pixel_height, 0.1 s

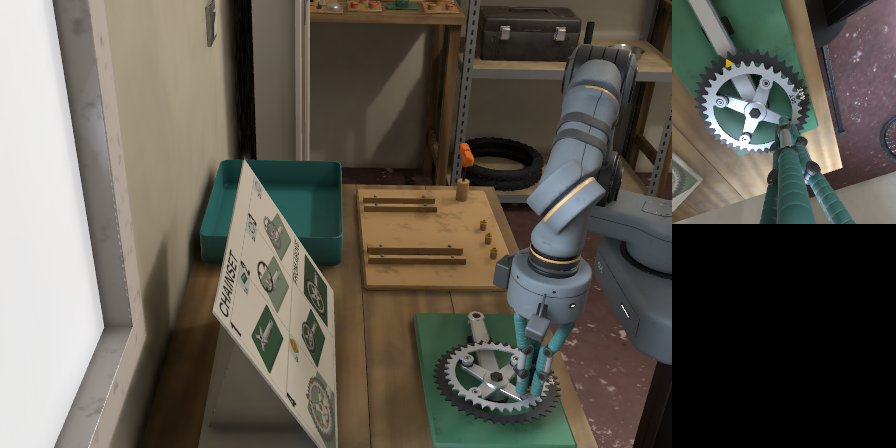R 287 726 833, -1 100 0, 93 1 37, 7. Base. Camera 799, 1 49 87, 100 -2 0

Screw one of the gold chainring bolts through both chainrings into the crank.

R528383073499553500493 B500500500
